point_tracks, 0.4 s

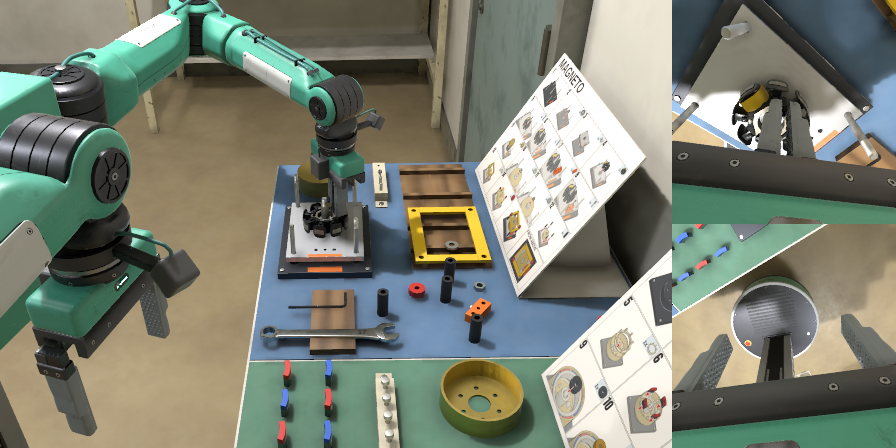R -192 130 607, 2 82 56, -32 54 -78, 110. L 4 -31 1223, 2 82 57, 49 49 -72, 6. Base. Camera 731, -2 -82 -57
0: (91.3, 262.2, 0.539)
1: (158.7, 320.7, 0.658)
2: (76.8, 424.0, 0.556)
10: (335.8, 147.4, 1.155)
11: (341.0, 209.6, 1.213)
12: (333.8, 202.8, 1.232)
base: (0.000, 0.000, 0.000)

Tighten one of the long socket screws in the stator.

0: (91.1, 262.4, 0.539)
1: (158.6, 320.7, 0.657)
2: (76.7, 424.1, 0.556)
10: (335.7, 148.5, 1.152)
11: (334.9, 210.2, 1.212)
12: (339.5, 204.6, 1.227)
